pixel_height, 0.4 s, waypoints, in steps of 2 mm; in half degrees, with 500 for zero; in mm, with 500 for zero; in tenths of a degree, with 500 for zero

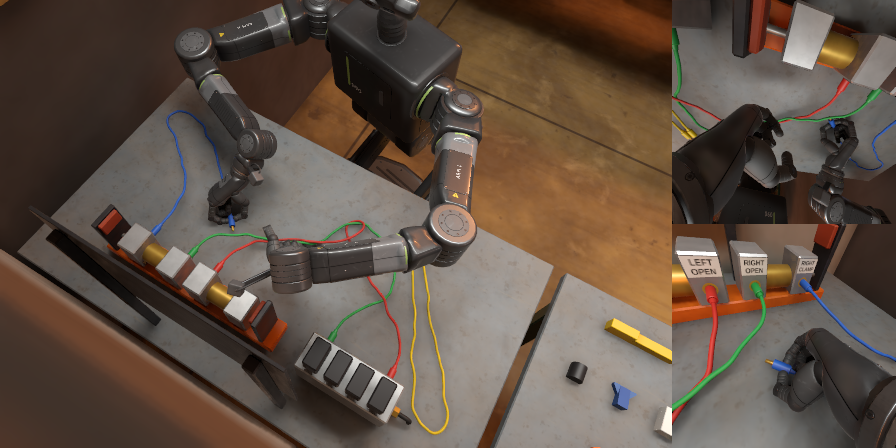R -238 1098 536, 11 90 -41, -97 0 -25, 2, tips 18 34 105, 19 57 106, 7 43 72, -10 41 64, -21 39 58. L -116 942 427, -34 35 88, -23 -93 28, 14, tips 17 -26 107, 18 -68 108, 6 -43 74, -10 -41 66, -21 -39 60. Base. Camera 1943, 2 90 44, 100 -2 0

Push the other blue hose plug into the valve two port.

R229218434500500500498t502522488i504480488m500500496r500500497l500500497 L271237500500500500499t500499500m500499499r500500500l500500500 B500500500
